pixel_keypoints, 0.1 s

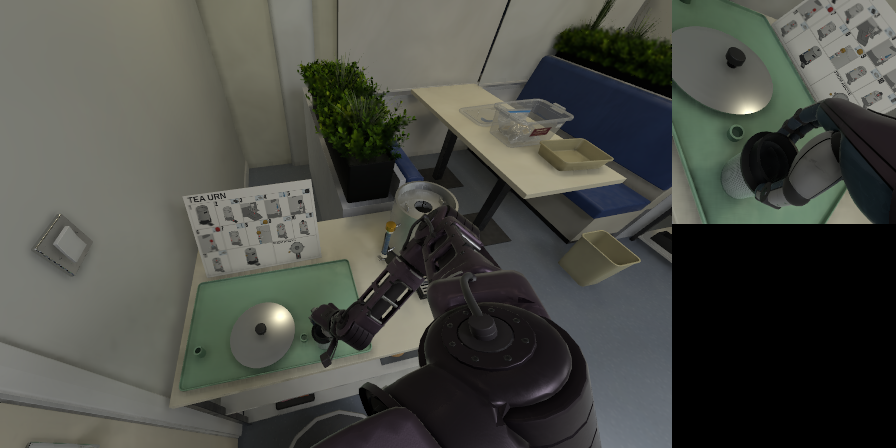R -35 290 697, 0 67 74, -67 -55 50, 51, tips 13 7 104, 20 70 106, 5 71 105, -8 34 56, -18 33 50. Base. Head -37 48. Camera 810, 0 -67 -74

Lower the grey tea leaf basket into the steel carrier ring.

R485628500493666506480644494t500513499i500495499m500493499r500500497l501500498 B500500500 E501500
